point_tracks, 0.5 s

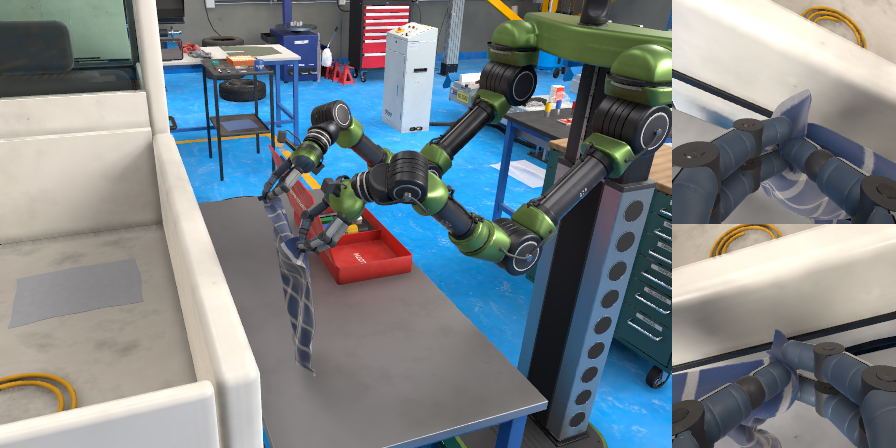R -149 -68 1310, -69 72 8, -24 -32 92, 0, tips 0 -4 141, 12 7 145, -12 7 145. L -60 37 1097, -68 72 8, -54 -58 62, 0, tips 0 7 145, 12 -3 146, -12 -3 146. Base. Camera 1703, 2 -90 -44
0: (306.0, 155.2, 1.301)
1: (270.8, 194.6, 1.301)
2: (269.7, 192.2, 1.319)
3: (0.000, -0.004, 0.141)
4: (0.012, 0.007, 0.145)
5: (-0.012, 0.007, 0.145)
10: (346.5, 196.6, 1.088)
11: (301.0, 239.0, 1.103)
12: (306.3, 245.2, 1.091)
13: (0.000, 0.007, 0.145)
14: (0.012, -0.003, 0.146)
15: (-0.012, -0.003, 0.146)
base: (0.000, 0.000, 0.000)

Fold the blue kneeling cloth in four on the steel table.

0: (306.1, 154.8, 1.304)
1: (271.6, 194.7, 1.306)
2: (268.0, 190.3, 1.319)
3: (0.000, 0.012, 0.132)
4: (0.012, -0.008, 0.137)
5: (-0.012, -0.009, 0.136)
10: (348.0, 197.3, 1.087)
11: (301.6, 239.0, 1.101)
12: (306.6, 245.1, 1.088)
13: (0.000, -0.019, 0.129)
14: (0.012, 0.017, 0.134)
15: (-0.012, 0.017, 0.135)
